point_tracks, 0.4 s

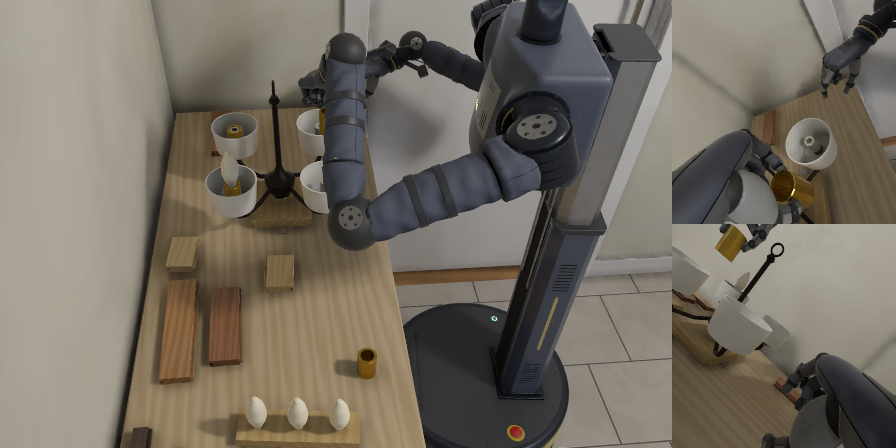R 28 -308 1668, -48 77 42, -77 -14 -63, 32, tips 15 14 124, 15 79 126, 6 44 74, -10 40 66, -21 39 60. L -17 -230 1376, 0 73 68, 47 60 -65, 17, tips 15 -25 124, 14 -69 125, 6 -45 63, -10 -43 56, -22 -42 51. Base. Camera 1894, 0 -72 -69
0: (370.0, 61.1, 1.617)
1: (353.8, 104.6, 1.684)
2: (338.4, 99.5, 1.652)
3: (0.015, 0.014, 0.124)
4: (0.015, 0.079, 0.126)
5: (0.006, 0.044, 0.074)
6: (-0.010, 0.040, 0.066)
7: (-0.021, 0.039, 0.060)
10: (326.1, 62.2, 1.294)
11: (331.0, 117.9, 1.364)
12: (322.9, 109.1, 1.388)
13: (0.015, -0.025, 0.124)
14: (0.014, -0.069, 0.125)
15: (0.006, -0.045, 0.063)
16: (-0.010, -0.043, 0.056)
17: (-0.022, -0.042, 0.051)
base: (0.000, 0.000, 0.000)

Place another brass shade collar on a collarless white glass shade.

0: (370.0, 60.9, 1.617)
1: (353.8, 104.5, 1.684)
2: (338.4, 99.4, 1.652)
4: (0.015, 0.079, 0.125)
5: (0.006, 0.044, 0.075)
7: (-0.021, 0.040, 0.060)
10: (319.2, 42.9, 1.362)
11: (322.4, 94.9, 1.438)
12: (317.3, 90.2, 1.451)
13: (0.016, -0.043, 0.119)
14: (0.017, -0.051, 0.120)
16: (-0.010, -0.044, 0.055)
